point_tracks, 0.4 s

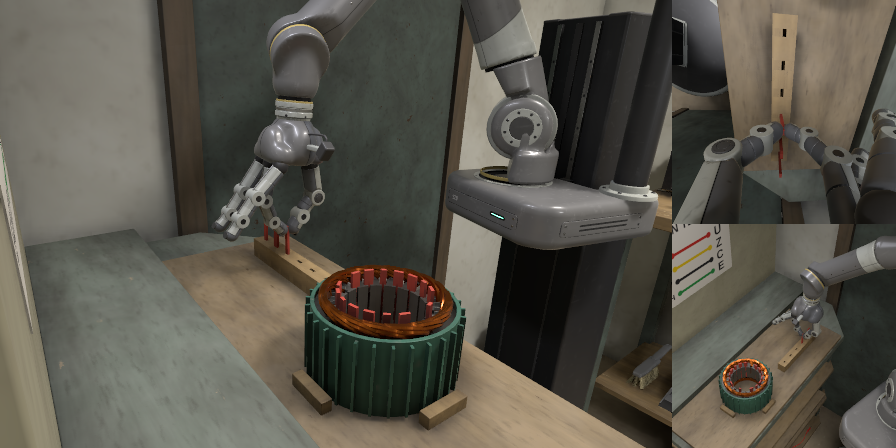R -84 -2 771, -9 96 28, -81 10 -58, 0, tips 0 -13 175, 30 114 166, 0 9 178, -30 108 170. Camera 363, 3 -94 -33
0: (290.3, 151.9, 0.738)
1: (290.9, 221.3, 0.777)
2: (280.8, 222.4, 0.766)
3: (0.000, -0.013, 0.175)
4: (0.030, 0.114, 0.166)
5: (0.000, 0.009, 0.178)
6: (-0.030, 0.108, 0.170)

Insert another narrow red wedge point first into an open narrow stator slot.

0: (291.4, 119.4, 0.718)
1: (291.8, 192.2, 0.758)
2: (281.3, 192.8, 0.746)
3: (0.000, -0.005, 0.172)
4: (0.030, 0.100, 0.174)
5: (0.000, -0.005, 0.172)
6: (-0.030, 0.105, 0.172)
